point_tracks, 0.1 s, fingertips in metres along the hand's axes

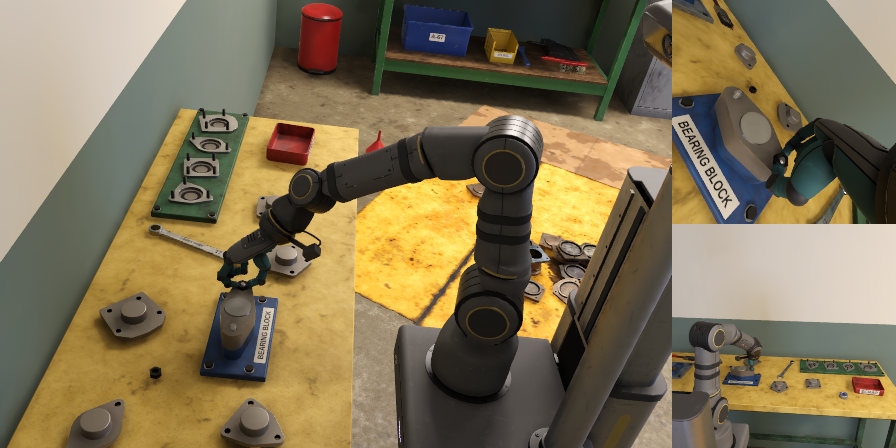R -160 108 1147, -13 80 58, -97 2 -25, 5, tips 16 26 90, 15 51 92, 6 37 53. Base. Camera 836, 11 -81 -58
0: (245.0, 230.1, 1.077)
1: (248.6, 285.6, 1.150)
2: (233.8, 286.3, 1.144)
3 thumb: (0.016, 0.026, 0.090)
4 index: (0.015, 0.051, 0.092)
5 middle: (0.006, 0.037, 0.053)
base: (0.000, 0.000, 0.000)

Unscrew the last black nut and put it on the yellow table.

0: (244.3, 229.3, 1.079)
1: (245.1, 284.1, 1.153)
2: (235.7, 288.5, 1.140)
3 thumb: (0.017, 0.046, 0.079)
4 index: (0.019, 0.031, 0.078)
